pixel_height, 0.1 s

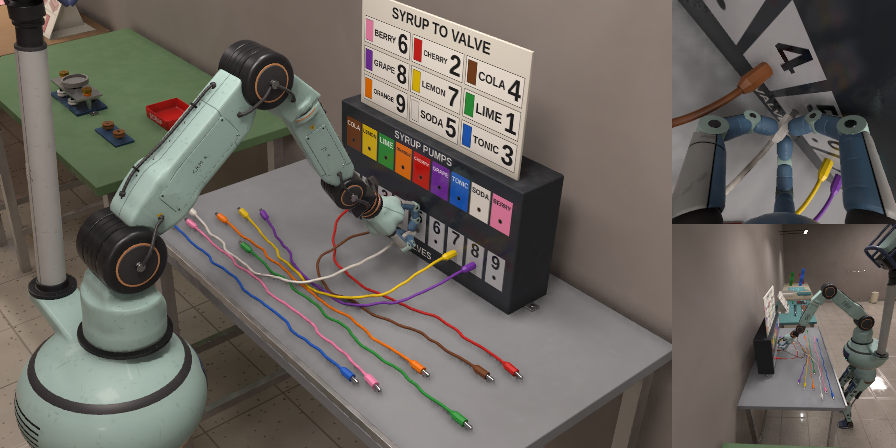R 160 1032 1638, 59 71 39, 78 -36 -52, 14, tips 0 -16 132, 13 6 132, -12 8 132. Base. Camera 1101, 0 52 85, 100 0 0

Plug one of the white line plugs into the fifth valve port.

R410233069501500499486t500510493i496499499m511487488 B500500500
